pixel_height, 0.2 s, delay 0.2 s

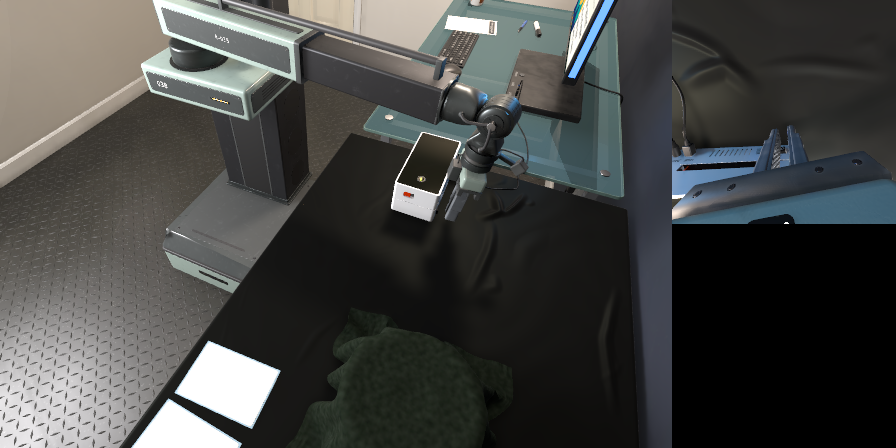R 276 662 623, -11 99 -1, -22 -3 -98, 14. Camera 689, 1 75 66, 100 -1 0

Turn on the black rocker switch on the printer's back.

R453204050
